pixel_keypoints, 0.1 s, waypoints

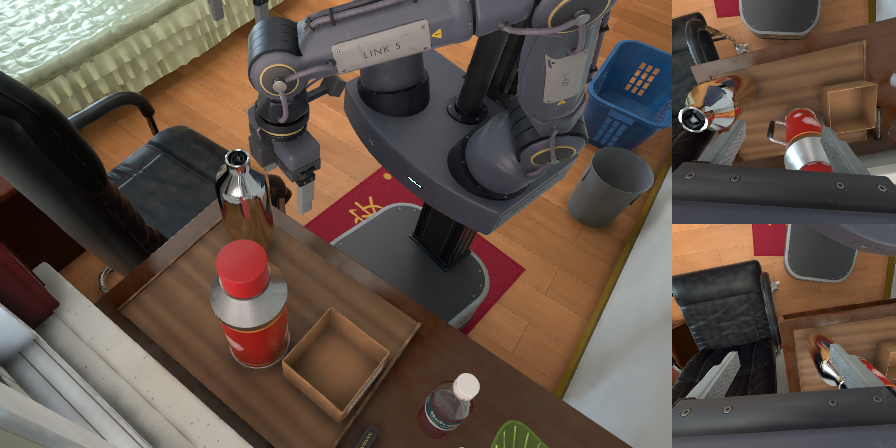R -171 -355 849, -3 61 79, 77 52 -38, 106. L -75 -61 724, -4 56 82, 58 69 -44, 88. Base. Camera 889, 5 -57 -82

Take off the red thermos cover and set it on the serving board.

R386131487377220473419240494 L431389437457515443421437449 B500500500
